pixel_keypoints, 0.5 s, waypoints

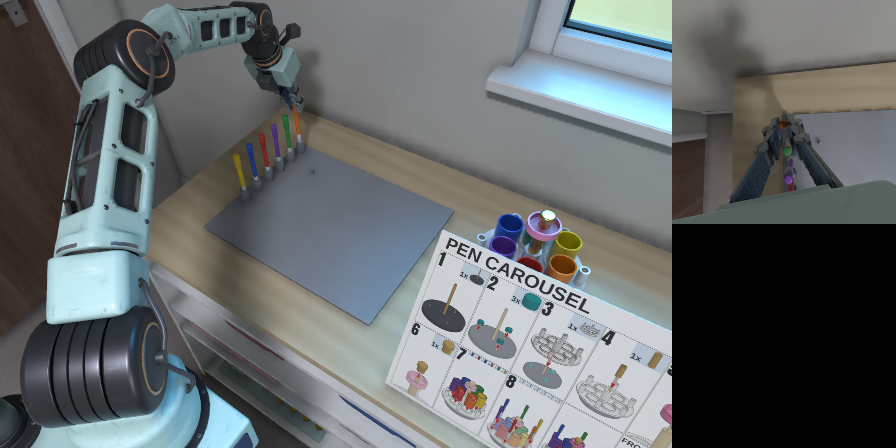R -100 -287 1156, 21 31 93, 91 28 -30, 12. Base. Camera 822, -4 -67 -74

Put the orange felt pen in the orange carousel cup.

R440186388454243398464247399
